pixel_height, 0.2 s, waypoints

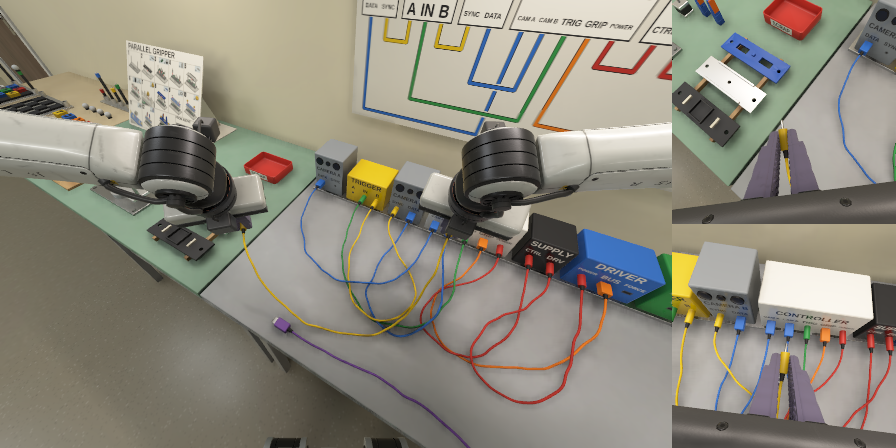R 227 370 319, 26 86 43, 86 0 -50, 12. L -188 370 336, -13 87 49, 97 0 26, 11. Base. Head 0 48. Camera 500, 0 74 67, 100 0 0

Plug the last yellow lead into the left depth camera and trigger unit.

R451228131500501500489 L242222131500499500489 B501500510 E500500
